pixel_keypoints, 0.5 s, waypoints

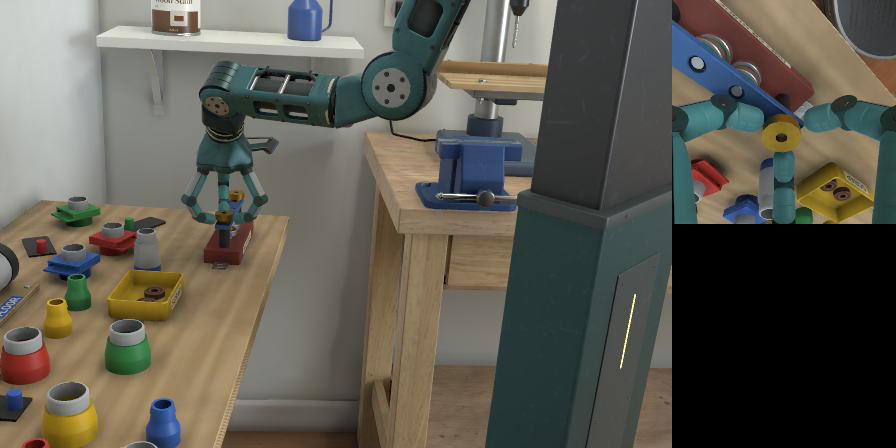R -185 -4 1293, -5 95 32, 16 33 -93, 36, tips 0 -26 136, 23 13 136, -22 13 136. Base. Camera 501, 6 -94 -33

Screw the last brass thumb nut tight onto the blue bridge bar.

R390390501380489492398500511t500502500i494497500m506497500 B500500500
